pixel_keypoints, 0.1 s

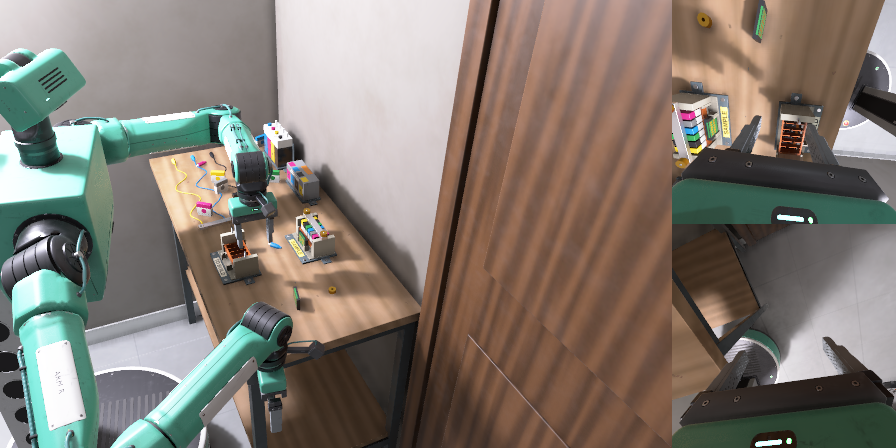R -130 354 1115, -3 82 57, 26 56 -79, 110. L -205 40 1411, -3 82 57, -93 18 -31, 65. Base. Camera 961, 3 -82 -57

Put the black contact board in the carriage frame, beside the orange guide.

R432701500429724500440803500 L432476477417542479451532476 B500500500
